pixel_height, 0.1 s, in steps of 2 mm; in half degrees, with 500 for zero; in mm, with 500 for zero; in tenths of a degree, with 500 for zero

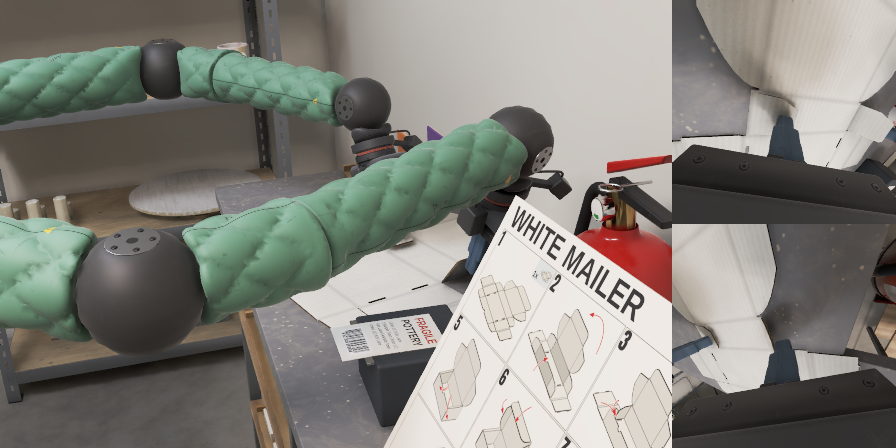R 158 488 1096, -20 91 35, 44 40 -80, 0. L 59 509 1280, 18 93 -33, 44 -38 -81, 0. Base. Camera 1331, -3 36 93, 100 7 0

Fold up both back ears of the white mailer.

R464250426502500501500 L395236408500500500501 B500500500
